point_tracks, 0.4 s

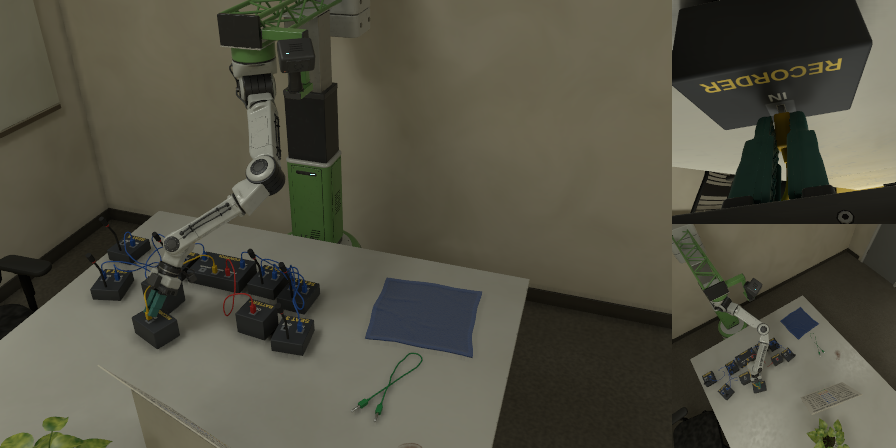R -558 263 1962, -40 92 0, 75 32 -58, 12. Base. Camera 1314, -3 -86 -51
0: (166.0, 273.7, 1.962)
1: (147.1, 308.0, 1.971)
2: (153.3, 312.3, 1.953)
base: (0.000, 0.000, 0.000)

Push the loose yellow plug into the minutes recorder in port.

0: (166.3, 276.2, 1.967)
1: (148.7, 311.2, 1.973)
2: (152.6, 313.9, 1.962)
